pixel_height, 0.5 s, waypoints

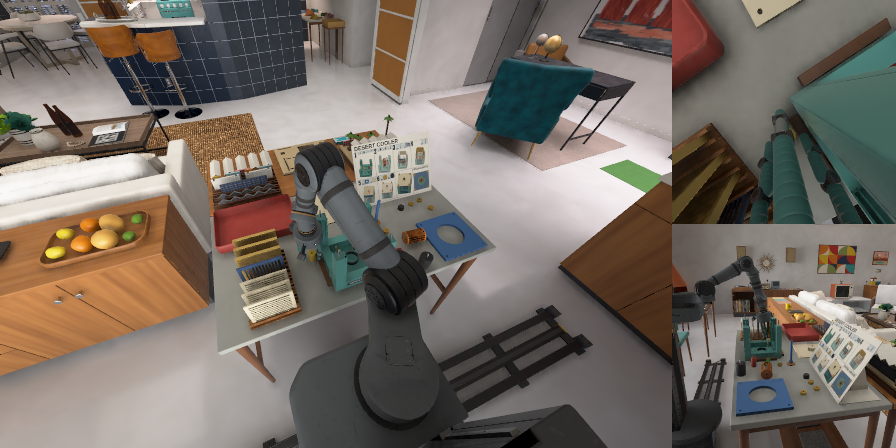R -98 814 579, -1 98 19, 86 -9 51, 52. Base. Camera 852, 0 74 67, 100 0 0

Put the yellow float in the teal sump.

R311252038500501500476
